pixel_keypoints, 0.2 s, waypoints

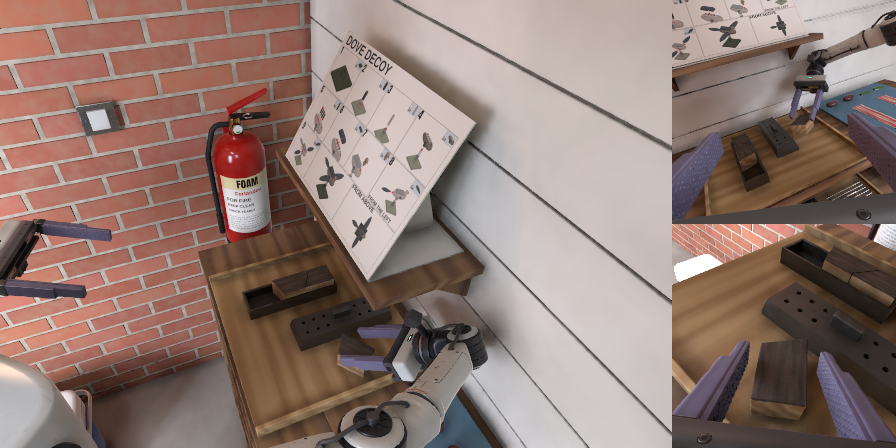R 42 260 989, -72 17 67, 49 -56 67, 70. L -444 68 847, 98 11 16, 4 67 -74, 128. Camera 901, 2 -76 -64

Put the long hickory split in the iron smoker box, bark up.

R563684509510701518524668499
